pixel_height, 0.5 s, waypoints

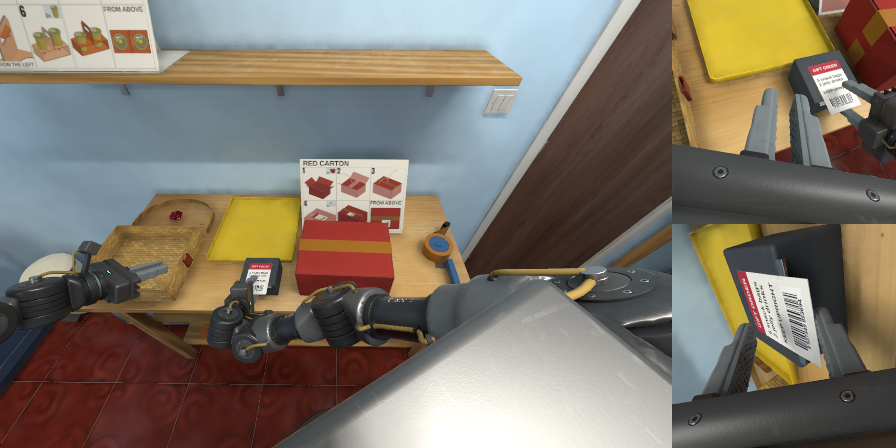R -259 730 390, 1 59 81, -1 81 -59, 49. L -450 554 351, 41 57 71, 87 0 -50, 12. Base. Head -28 48. Camera 823, 0 74 67, 100 0 0

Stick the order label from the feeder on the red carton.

R253286093501499500492 L158267269500501501500 B500500499
